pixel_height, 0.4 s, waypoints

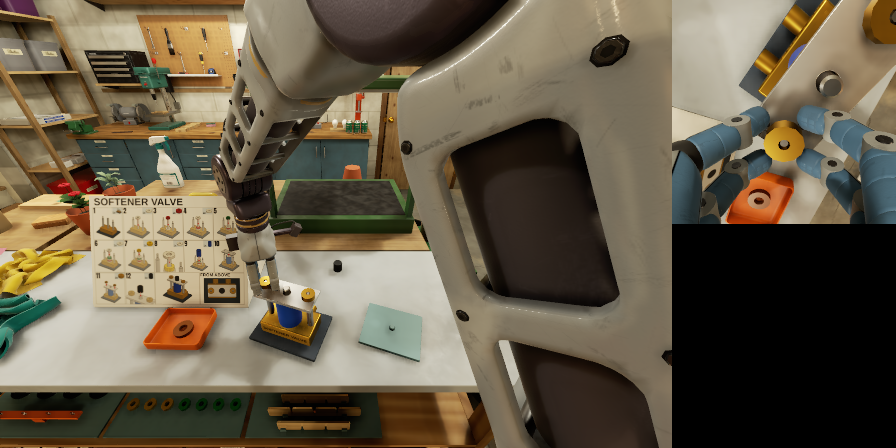R -158 400 390, 0 100 0, 34 0 -94, 19, tips 18 -17 147, 18 18 146, -18 17 146, -18 -18 147. Camera 551, 0 54 84, 100 0 0

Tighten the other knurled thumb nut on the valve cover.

R264280151500486500500t500499500i500500500m500500500r500500500
